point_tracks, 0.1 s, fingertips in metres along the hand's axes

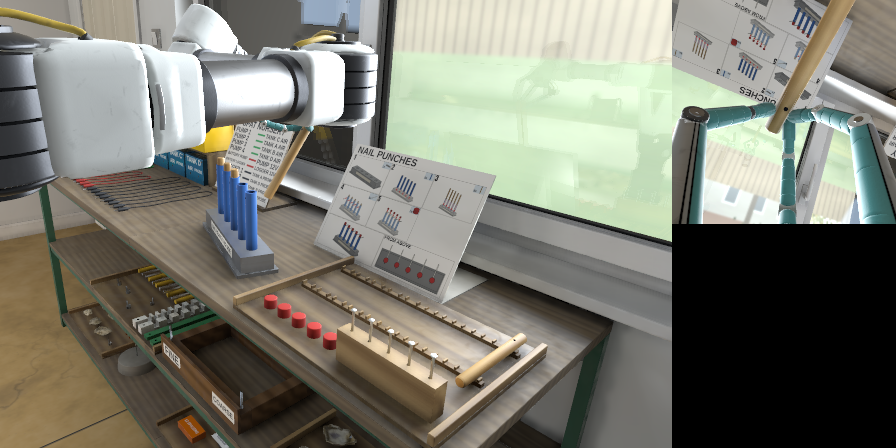R -68 -214 1058, 58 41 71, -61 -36 71, 11, tips 0 -17 198, 4 8 196, -3 9 196. Base. Camera 509, 4 -94 -34
0: (266.3, 91.4, 0.973)
1: (307.6, 126.2, 1.047)
2: (299.6, 123.1, 1.068)
3 thumb: (0.000, -0.017, 0.198)
4 index: (0.004, 0.008, 0.196)
5 middle: (-0.003, 0.009, 0.196)
base: (0.000, 0.000, 0.000)

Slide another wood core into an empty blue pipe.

0: (237.3, 81.1, 1.000)
1: (286.3, 109.7, 1.065)
2: (275.5, 105.9, 1.099)
3 thumb: (0.000, 0.012, 0.186)
4 index: (-0.021, -0.012, 0.181)
5 middle: (0.021, -0.012, 0.181)
